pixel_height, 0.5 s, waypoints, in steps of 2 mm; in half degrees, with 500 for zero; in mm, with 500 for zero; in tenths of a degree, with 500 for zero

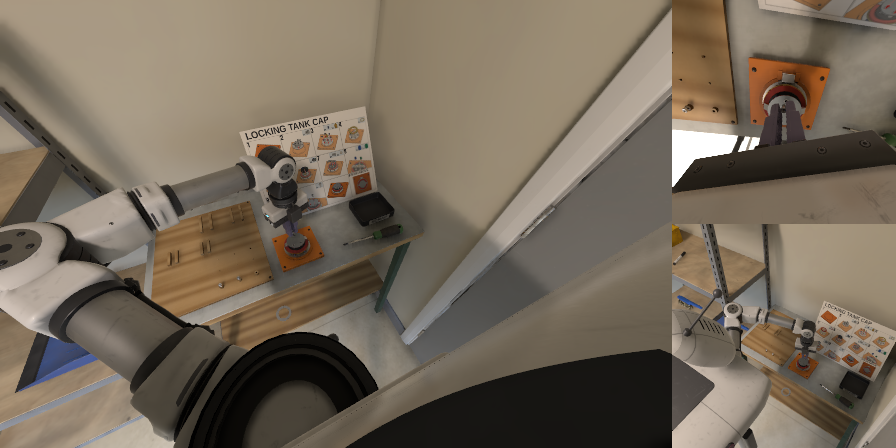R -129 510 408, -1 100 0, 71 1 71, 8. Base. Camera 1389, 0 76 65, 100 0 0

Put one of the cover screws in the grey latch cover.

R292230435501501500492
